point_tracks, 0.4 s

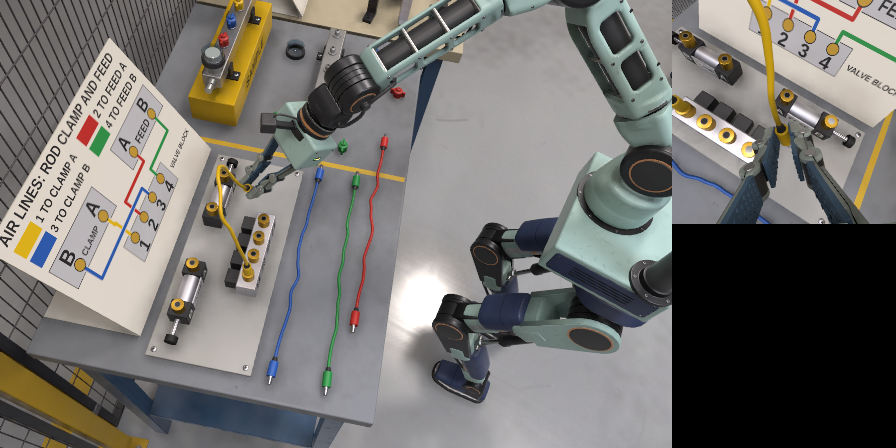R -150 -72 975, -62 49 61, -51 -85 15, 15. Camera 936, 10 -50 -86
0: (290.3, 145.3, 0.902)
1: (257.3, 191.2, 0.973)
2: (248.0, 175.3, 0.978)

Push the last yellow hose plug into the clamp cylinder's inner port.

0: (258.7, 171.6, 0.858)
1: (214.7, 221.1, 0.902)
2: (208.2, 208.0, 0.910)
